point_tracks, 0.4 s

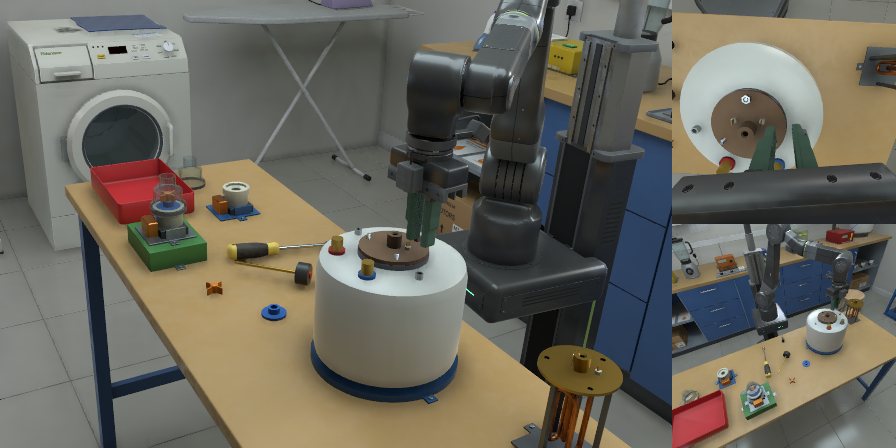R 122 15 1091, -5 91 42, 62 36 -70, 19. Camera 698, 5 -91 -42
0: (428.2, 154.4, 1.041)
1: (410.4, 228.5, 1.104)
2: (429.4, 238.4, 1.077)

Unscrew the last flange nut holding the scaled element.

0: (428.1, 146.1, 1.056)
1: (419.0, 218.9, 1.124)
2: (420.3, 230.0, 1.088)
